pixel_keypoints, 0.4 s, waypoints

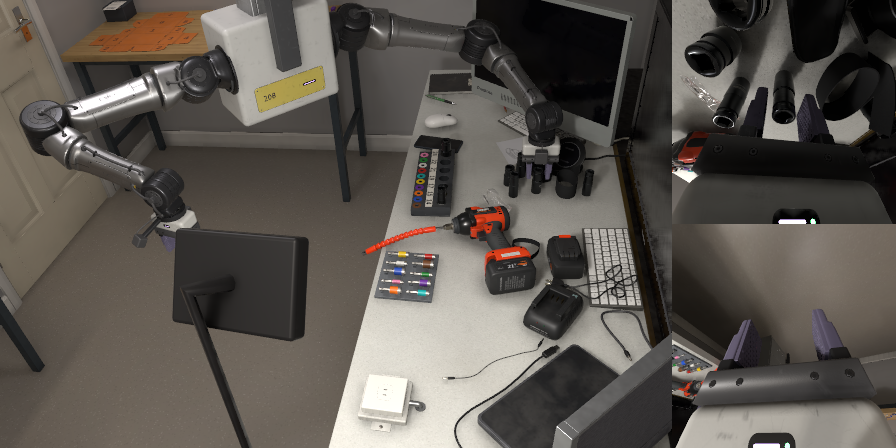R -368 55 1485, 12 77 62, -89 -20 42, 64. L 566 -146 1720, 12 77 62, 97 4 -23, 38. Base. Camera 1091, -12 -77 -62

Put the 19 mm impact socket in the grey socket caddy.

R334474500 L703368502705423504694423500 B500500500
